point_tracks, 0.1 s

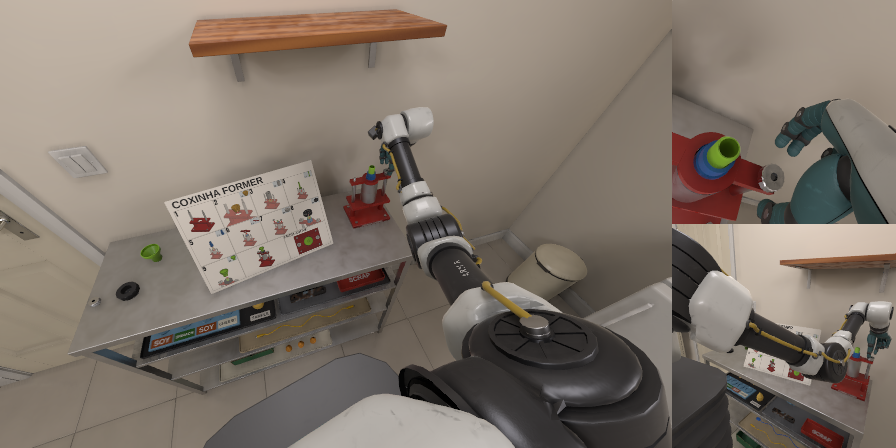R 174 -197 822, 0 67 74, -12 -74 67, 51, tips 15 14 124, 24 80 125, 6 80 125, -10 41 63, -22 40 57. Base. Head -27 48. Camera 698, 0 -67 -75
0: (392.3, 131.7, 0.733)
1: (388.9, 171.3, 0.799)
2: (383.5, 159.3, 0.846)
3: (0.015, 0.014, 0.124)
4: (0.024, 0.080, 0.125)
5: (0.006, 0.080, 0.125)
6: (-0.010, 0.041, 0.063)
7: (-0.022, 0.040, 0.057)
base: (0.000, 0.000, 0.000)
head: (-0.471, 0.838)

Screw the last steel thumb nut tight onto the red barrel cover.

0: (392.1, 123.9, 0.701)
1: (388.7, 165.8, 0.767)
2: (382.7, 153.7, 0.814)
4: (0.023, 0.079, 0.125)
6: (-0.010, 0.041, 0.065)
7: (-0.022, 0.040, 0.058)
